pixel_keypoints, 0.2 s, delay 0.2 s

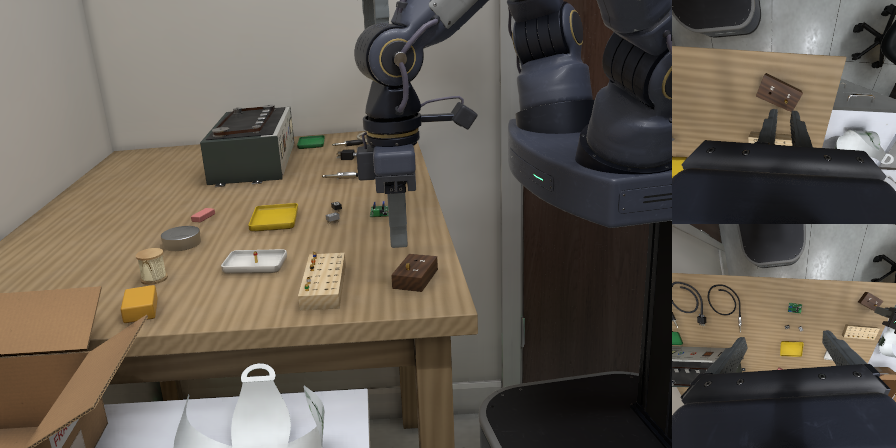R 64 -312 1117, 9 93 35, 10 34 -94, 110. L 79 12 895, 8 93 35, -6 35 -93, 19. Camera 397, -9 -93 -35

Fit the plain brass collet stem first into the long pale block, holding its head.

R533112500533201500546210500 L564386499569531499569514499
